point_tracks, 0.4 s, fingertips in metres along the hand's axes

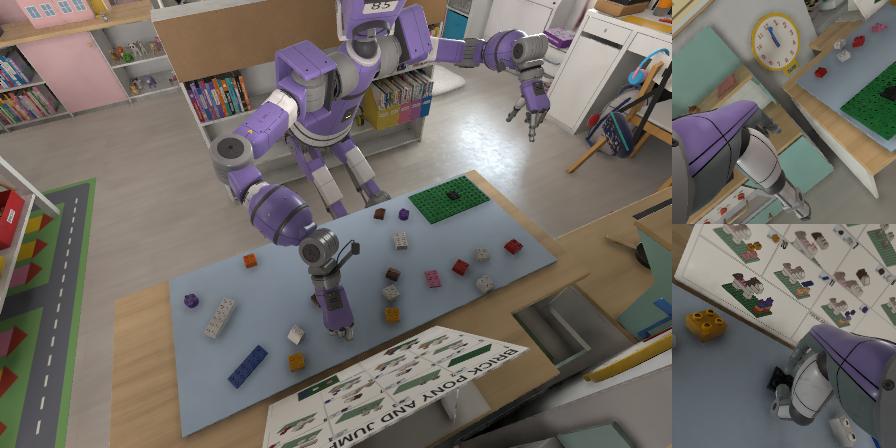R 17 246 751, 5 64 77, 27 73 -63, 8, tips 17 29 106, 18 61 108, 6 43 68, -10 40 61. L 582 -301 978, 6 64 77, -26 -73 63, 71, tips 15 12 123, 15 -104 124, 6 -44 74, -10 -41 66. Base. Camera 753, -5 -64 -77
0: (340.0, 303.0, 0.659)
1: (340.3, 319.5, 0.760)
2: (343.6, 330.4, 0.742)
3 thumb: (0.017, 0.029, 0.106)
4 index: (0.018, 0.061, 0.108)
5 middle: (0.006, 0.043, 0.068)
6 ring: (-0.010, 0.040, 0.061)
10: (536.7, 90.5, 0.886)
11: (511.0, 119.8, 1.006)
12: (529.3, 135.4, 0.949)
13 thumb: (0.015, 0.012, 0.123)
14 index: (0.015, -0.104, 0.124)
15 middle: (0.006, -0.044, 0.074)
16 ring: (-0.010, -0.041, 0.066)
base: (0.000, 0.000, 0.000)

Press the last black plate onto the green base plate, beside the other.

0: (358.3, 277.8, 0.662)
1: (356.3, 298.1, 0.762)
2: (359.7, 307.3, 0.746)
3 thumb: (0.017, 0.030, 0.106)
4 index: (0.019, 0.058, 0.107)
5 middle: (0.006, 0.044, 0.067)
6 ring: (-0.010, 0.041, 0.060)
10: (536.8, 90.4, 0.885)
11: (511.0, 119.6, 1.006)
12: (529.4, 135.2, 0.949)
14 index: (0.015, -0.106, 0.124)
